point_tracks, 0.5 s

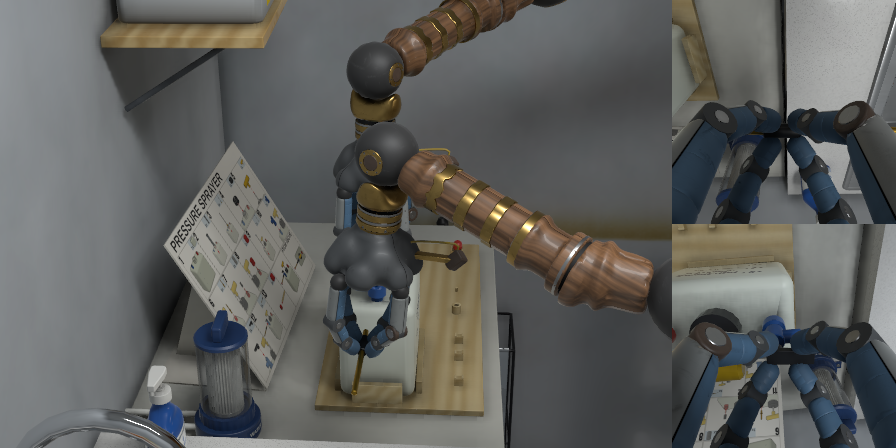R 61 41 1708, 2 92 38, -82 23 -53, 22, tips 0 -21 178, 22 0 178, -1 21 178, -21 1 179. L 39 160 1554, -9 88 46, 62 41 -67, 17, tips 0 18 178, 18 1 178, -1 -18 178, -19 -1 178. Base. Camera 1084, -3 -89 -45
0: (374.7, 176.2, 1.662)
1: (385.9, 246.8, 1.719)
2: (363.9, 253.6, 1.697)
3: (0.000, -0.021, 0.178)
4: (0.022, 0.000, 0.178)
5: (-0.001, 0.021, 0.178)
6: (-0.021, 0.001, 0.179)
10: (372.3, 263.4, 1.498)
11: (371.6, 344.7, 1.541)
12: (354.7, 331.9, 1.566)
13: (0.000, 0.018, 0.178)
14: (0.018, 0.001, 0.178)
15: (-0.001, -0.018, 0.178)
16: (-0.019, -0.001, 0.178)
base: (0.000, 0.000, 0.000)

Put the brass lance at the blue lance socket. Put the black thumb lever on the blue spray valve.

0: (374.3, 182.6, 1.666)
1: (381.9, 253.9, 1.719)
2: (367.9, 258.3, 1.705)
3: (0.000, -0.016, 0.176)
4: (0.018, 0.004, 0.176)
5: (0.004, 0.016, 0.176)
6: (-0.014, -0.004, 0.175)
10: (372.2, 263.7, 1.498)
11: (368.1, 342.4, 1.546)
12: (357.9, 334.6, 1.561)
13: (0.000, 0.015, 0.177)
14: (0.013, -0.002, 0.176)
15: (0.003, -0.014, 0.176)
16: (-0.013, 0.004, 0.175)
